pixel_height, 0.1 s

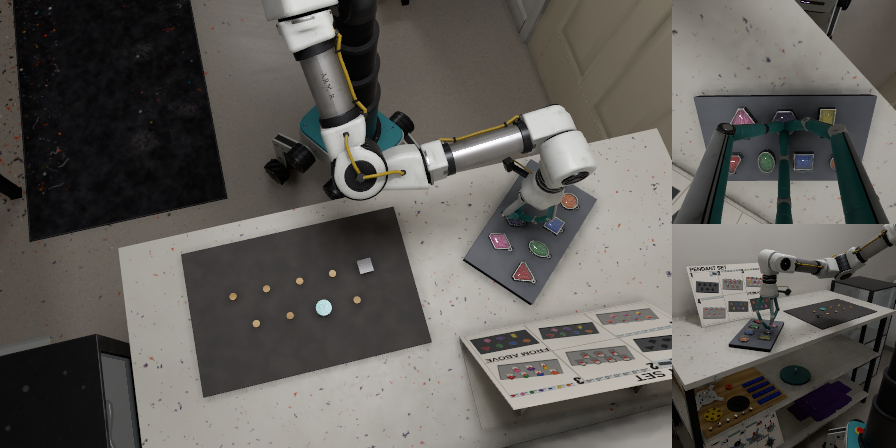R 402 1199 407, 1 100 -1, 91 0 40, 0, tips 0 -6 197, 5 2 197, -5 3 197. Base. Camera 1242, -1 95 31, 100 1 0

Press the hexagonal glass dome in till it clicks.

R515215031501500501507t500511497i484492494m516491494
